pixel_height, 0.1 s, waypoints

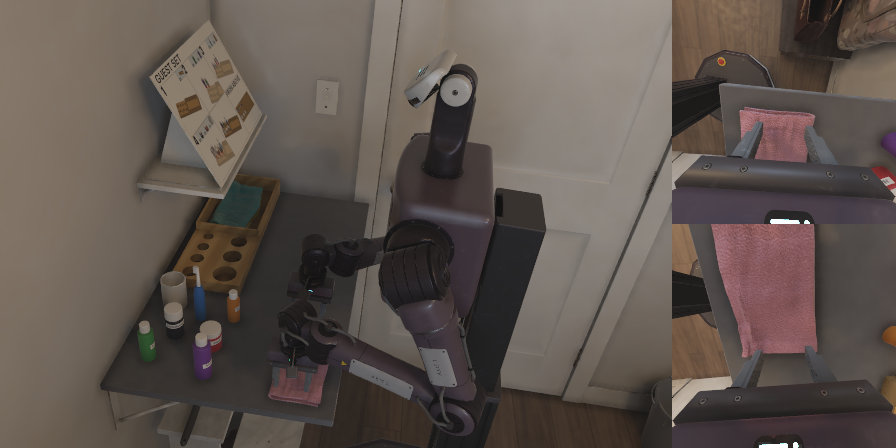R 8 1109 1170, -4 100 0, -99 -4 12, 59. L -20 1110 949, -3 100 4, -99 -4 12, 59. Base. Camera 1160, 4 57 82, 100 -7 0

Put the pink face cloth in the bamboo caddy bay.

R303314051500500499500 L287381049502499500500 B500500500
